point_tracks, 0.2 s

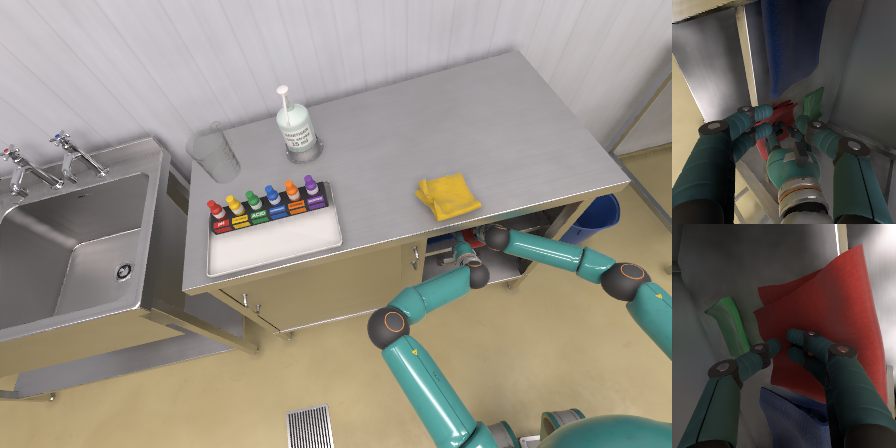R 518 0 1186, 17 -18 97, 6 98 17, 6, tips 0 -12 146, 12 10 147, -12 11 146. L 402 65 1076, 16 -29 94, -21 -94 -26, 25, tips 0 22 146, 12 -20 147, -12 -21 147. Base. Camera 1665, -18 -50 -85
0: (485.9, 229.6, 1.069)
1: (476.8, 219.6, 1.183)
2: (476.7, 226.5, 1.188)
3: (0.000, -0.012, 0.146)
4: (0.012, 0.010, 0.147)
5: (-0.012, 0.011, 0.146)
10: (464.3, 257.0, 0.962)
11: (455.6, 236.4, 1.070)
12: (457.1, 249.0, 1.081)
13: (0.000, 0.022, 0.146)
14: (0.012, -0.020, 0.147)
15: (-0.012, -0.021, 0.147)
base: (0.000, 0.000, 0.000)

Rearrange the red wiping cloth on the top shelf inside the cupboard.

0: (488.8, 227.4, 1.073)
1: (479.5, 217.5, 1.187)
2: (479.3, 224.6, 1.191)
4: (0.012, 0.011, 0.147)
10: (464.3, 257.0, 0.963)
11: (455.6, 236.5, 1.070)
12: (457.1, 249.0, 1.082)
